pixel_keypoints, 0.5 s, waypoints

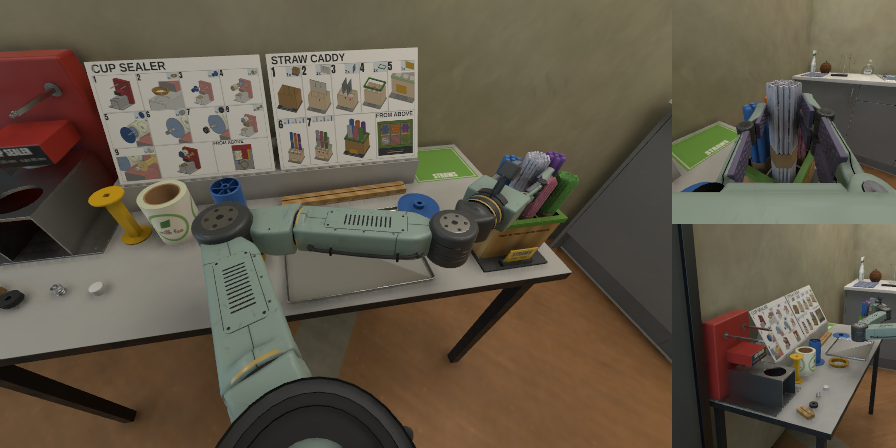R 367 -95 518, 78 -48 41, 63 56 -54, 40. Base. Camera 550, 0 -70 -72

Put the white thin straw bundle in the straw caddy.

R645495580663447575688466585 B500500500
